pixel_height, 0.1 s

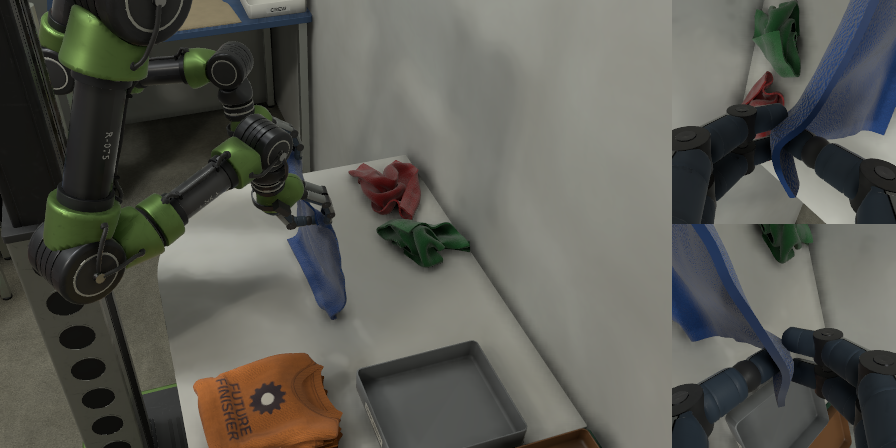R -23 879 1043, 65 71 28, 73 -68 5, 0, tips 0 -8 141, 12 7 144, -12 8 144. L -86 878 1239, 69 71 13, -63 68 -38, 0, tips 0 4 140, 12 -6 144, -12 -6 144. Base. Camera 1152, 0 65 76, 100 0 0

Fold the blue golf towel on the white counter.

R331220257499499503500t500522487i500482491m500482491 L302159258499500503500t500481488i500517491m500518491
